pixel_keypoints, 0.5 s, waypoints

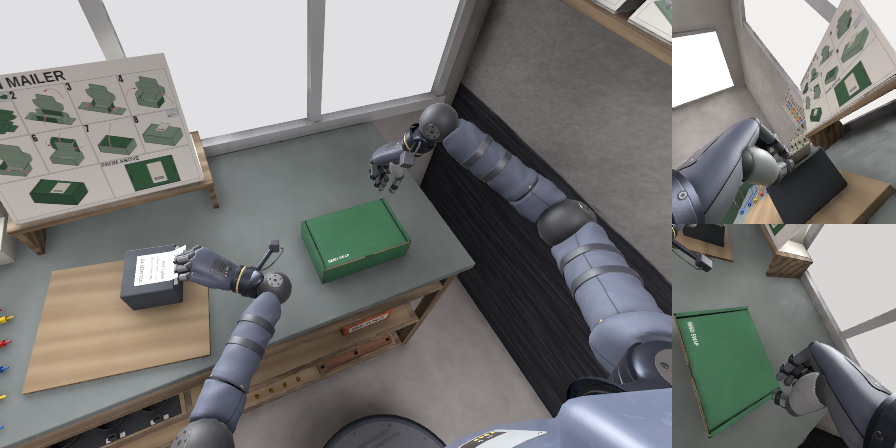R 125 -92 865, 10 67 73, -84 -33 43, 12, tips 15 33 125, 21 60 126, 4 60 125, -12 61 122, -27 63 109. L -344 89 786, -86 14 48, 46 61 65, 0, tips 17 -42 124, 18 -53 125, 6 -44 68, -10 -40 61, -21 -40 55. Base. Camera 810, 7 -59 -81

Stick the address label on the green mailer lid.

R549382500556447498542439502t500500500i500501499m500500500r500500500l500500500 L370542459338554466328544460t501482492i502519491m500500496r500499496l500500498 B500500500
